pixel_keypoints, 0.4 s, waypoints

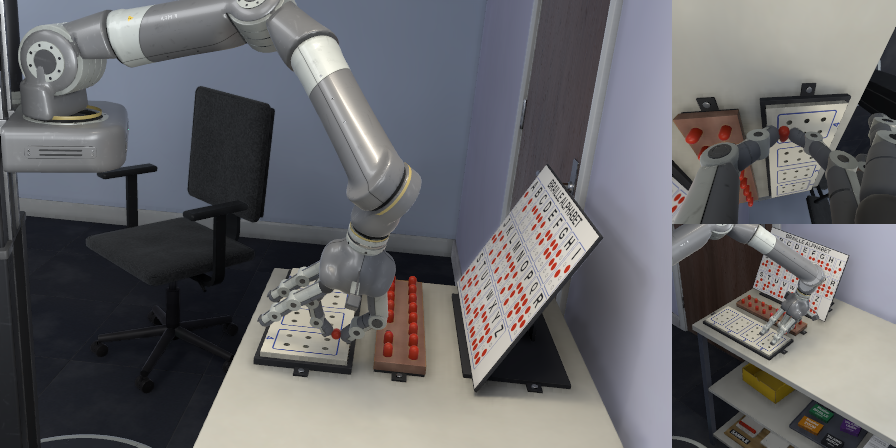R 3 166 1180, -23 79 58, -96 -28 1, 11, tips 0 -18 176, 30 113 166, 0 16 178, -30 113 167. Camera 1426, 7 -94 -32

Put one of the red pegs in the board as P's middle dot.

R514548539500650512489644513t500507498i500490506m500488496r500490506
